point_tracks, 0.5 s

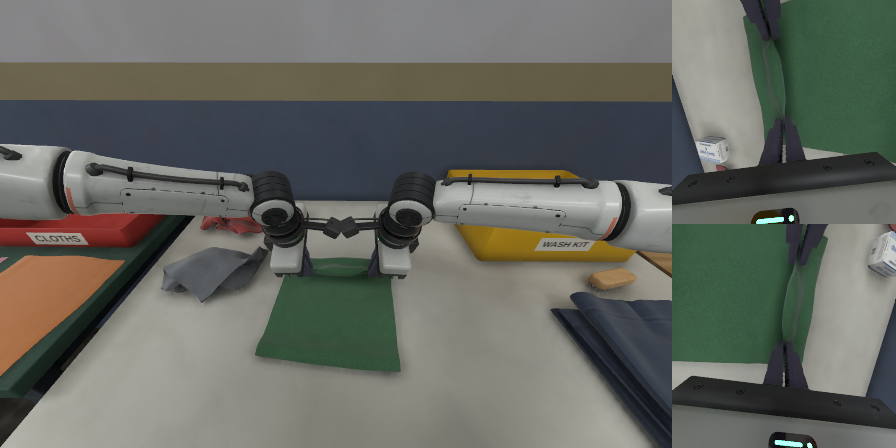R 86 104 569, -8 54 84, 2 -84 54, 4. L -67 102 572, 9 53 84, -2 85 -53, 6. Base. Head 0 36. Camera 448, 0 -81 -58
0: (386.5, 244.4, 0.468)
1: (373.4, 274.1, 0.562)
2: (372.7, 263.9, 0.575)
10: (293.2, 243.3, 0.471)
11: (305.1, 273.2, 0.565)
12: (306.0, 262.5, 0.579)
base: (0.000, 0.000, 0.000)
head: (0.001, 0.621)

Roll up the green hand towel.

0: (384.3, 248.7, 0.470)
1: (371.7, 260.4, 0.584)
2: (371.7, 251.8, 0.589)
10: (292.0, 246.0, 0.478)
11: (306.4, 259.8, 0.590)
12: (307.1, 248.3, 0.597)
head: (0.000, 0.621)
